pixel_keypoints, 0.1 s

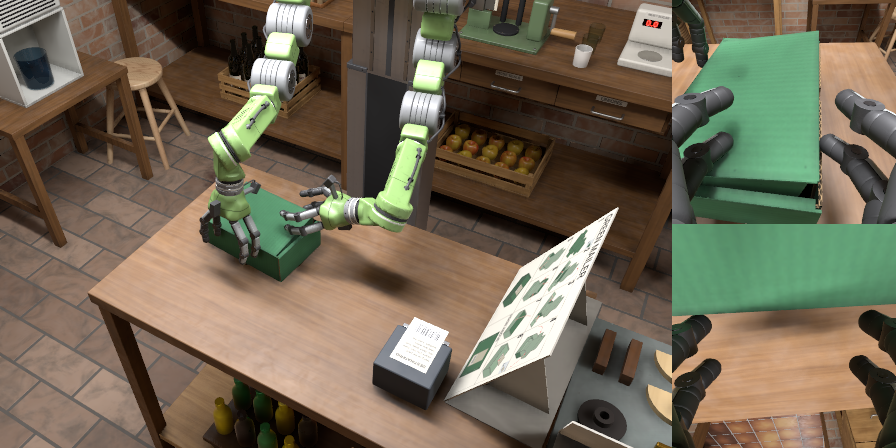R -245 48 1425, -10 82 56, 79 40 -46, 101, tips 18 -57 147, 18 59 146, -18 58 147, -18 -57 147. L -91 -33 1461, -83 -3 56, 48 -55 68, 69, tips 19 42 146, 18 -43 147, -18 -46 146, -18 36 147. Base. Camera 1071, -1 -74 -67

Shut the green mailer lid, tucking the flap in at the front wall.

R393464500374512501413547499t500500500i500499501m500500500r500500500 L504481506472467505453495509t500501500i500500500m500510500r500504500 B500500500
